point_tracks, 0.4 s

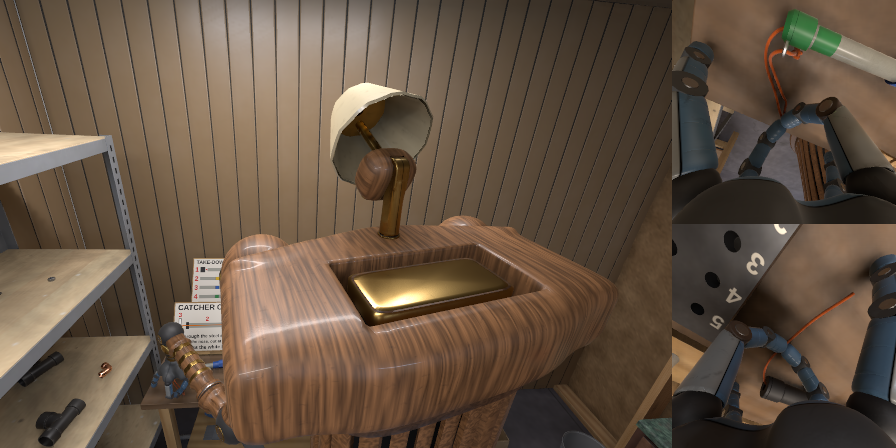R 84 614 1450, -5 92 39, -100 -3 -7, 0, tips 0 -8 162, 133 0 167, 0 8 162, -133 0 167. L -598 648 1225, -5 92 39, 18 -38 91, 0, tips 0 8 163, 121 0 174, 1 -8 163, -121 0 174. Base. Camera 1127, 5 -92 -39
0: (355.3, 335.9, 1.403)
1: (355.4, 356.2, 1.450)
2: (351.1, 356.2, 1.449)
3: (0.000, -0.008, 0.162)
4: (0.133, 0.000, 0.167)
5: (0.000, 0.008, 0.162)
6: (-0.133, 0.000, 0.167)
10: (176.8, 366.7, 1.177)
11: (182.9, 387.3, 1.234)
12: (179.7, 391.7, 1.216)
13: (0.000, 0.008, 0.163)
14: (0.121, 0.000, 0.174)
15: (0.001, -0.008, 0.163)
16: (-0.121, 0.000, 0.174)
base: (0.000, 0.000, 0.000)

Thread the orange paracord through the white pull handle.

0: (355.2, 336.5, 1.404)
1: (355.4, 356.8, 1.451)
2: (351.1, 356.8, 1.450)
3: (0.000, -0.005, 0.160)
4: (0.126, 0.000, 0.172)
5: (0.000, 0.003, 0.159)
6: (-0.126, 0.000, 0.172)
10: (176.8, 367.4, 1.178)
11: (182.9, 387.9, 1.234)
12: (179.7, 392.3, 1.216)
13: (0.000, 0.004, 0.160)
14: (0.122, 0.000, 0.174)
15: (0.000, -0.003, 0.160)
16: (-0.122, 0.000, 0.174)
